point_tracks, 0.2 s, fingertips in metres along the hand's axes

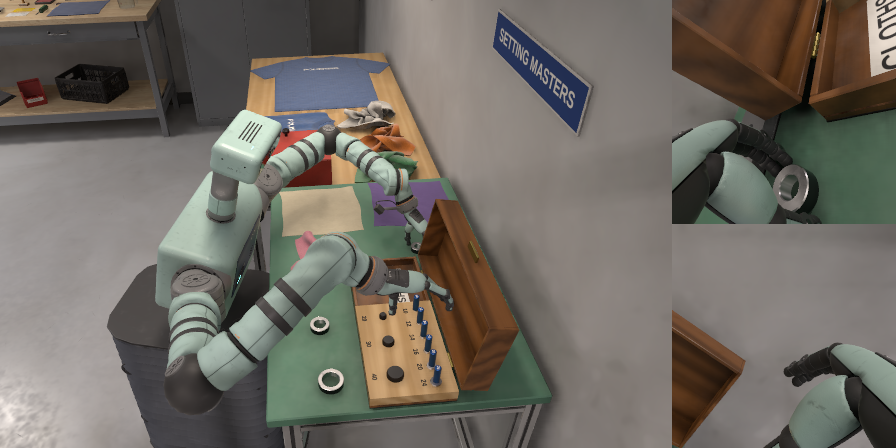R 147 146 938, 34 68 64, 94 -21 -28, 81, tips 13 -10 103, 18 89 104, 3 90 105. L 237 66 1544, 2 80 60, -75 -38 54, 47, tips 13 -10 105, 18 -69 105, 3 -69 105. Base. Camera 1847, -2 -80 -60
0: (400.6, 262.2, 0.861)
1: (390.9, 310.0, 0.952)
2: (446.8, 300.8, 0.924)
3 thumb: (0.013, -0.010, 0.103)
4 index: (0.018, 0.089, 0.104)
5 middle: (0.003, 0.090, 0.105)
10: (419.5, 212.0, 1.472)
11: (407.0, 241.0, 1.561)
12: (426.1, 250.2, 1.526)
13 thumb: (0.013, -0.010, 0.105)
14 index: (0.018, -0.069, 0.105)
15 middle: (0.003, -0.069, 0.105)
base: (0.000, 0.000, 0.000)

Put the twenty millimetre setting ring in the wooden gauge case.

0: (400.7, 262.4, 0.861)
1: (391.0, 310.1, 0.952)
2: (447.0, 300.9, 0.924)
3 thumb: (0.013, -0.011, 0.103)
10: (419.5, 212.0, 1.472)
11: (408.1, 241.5, 1.559)
12: (424.9, 249.6, 1.528)
13 thumb: (0.013, -0.014, 0.105)
14 index: (0.018, -0.064, 0.105)
15 middle: (0.003, -0.064, 0.105)
